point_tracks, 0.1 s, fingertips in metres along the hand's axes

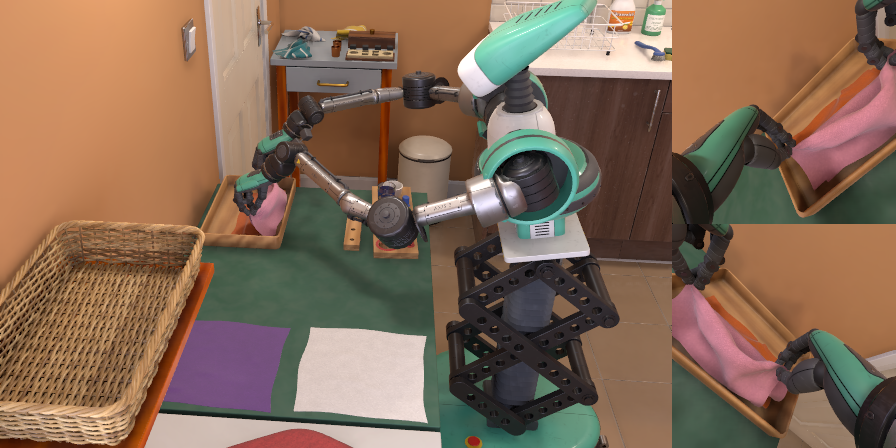R -186 -136 1997, -9 85 53, -99 -2 -14, 0, tips 16 45 122, 23 56 125, 6 59 124, -10 43 56, -22 42 51. L -217 -36 1831, -9 85 53, 96 22 -20, 0, tips 14 -41 124, 25 -48 125, 6 -52 123, -10 -43 56, -22 -41 51. Base. Camera 1782, 1 -86 -52
0: (270.3, 135.5, 1.934)
1: (272.1, 174.6, 1.999)
2: (265.0, 174.4, 1.996)
3 thumb: (0.016, 0.045, 0.122)
4 index: (0.023, 0.056, 0.125)
5 middle: (0.006, 0.059, 0.124)
6 ring: (-0.010, 0.043, 0.056)
7 little: (-0.022, 0.042, 0.051)
10: (251.5, 167.6, 1.768)
11: (254.0, 209.9, 1.829)
12: (246.7, 208.2, 1.833)
13 thumb: (0.014, -0.041, 0.124)
14 index: (0.025, -0.048, 0.125)
15 middle: (0.006, -0.052, 0.123)
16 ring: (-0.010, -0.043, 0.056)
17 little: (-0.022, -0.041, 0.051)
base: (0.000, 0.000, 0.000)

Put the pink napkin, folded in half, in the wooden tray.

0: (265.9, 137.8, 1.939)
1: (267.9, 176.7, 2.003)
2: (260.7, 176.5, 2.001)
3 thumb: (0.017, 0.054, 0.118)
4 index: (0.022, 0.049, 0.122)
5 middle: (0.006, 0.055, 0.122)
7 little: (-0.021, 0.042, 0.051)
10: (248.1, 169.9, 1.772)
11: (250.9, 212.0, 1.833)
12: (243.6, 210.4, 1.837)
13 thumb: (0.017, -0.056, 0.118)
14 index: (0.021, -0.039, 0.121)
15 middle: (0.006, -0.049, 0.122)
17 little: (-0.021, -0.041, 0.052)
